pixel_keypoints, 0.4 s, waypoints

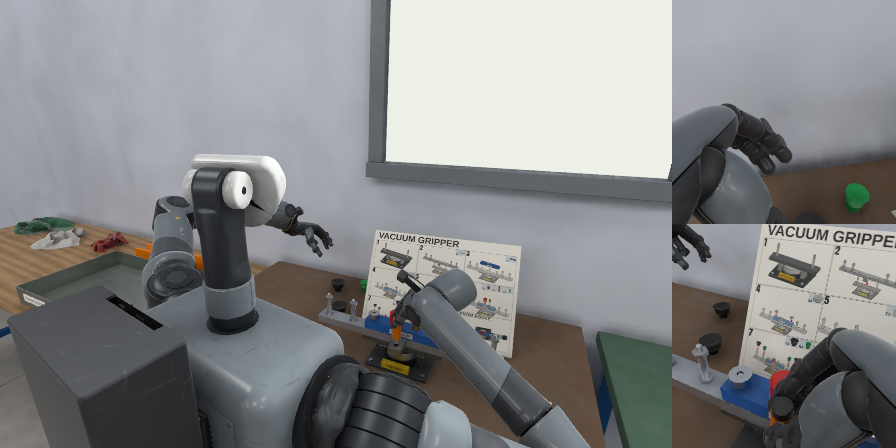R 149 227 873, -50 73 46, 36 -31 88, 11, tips 16 33 124, 25 59 126, 6 61 124, -14 43 57. L -44 86 1282, 58 81 5, -36 31 -88, 64, tips 17 -7 123, 27 -87 125, 6 -87 124, -13 -40 66. Base. Camera 648, -1 -95 -31

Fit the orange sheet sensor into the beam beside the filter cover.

R591596504559648508561640498t506533486i498481492m500486493r500499500 L467494500482540504490529496t500500500i500500500m500500500r500499499 B500500500
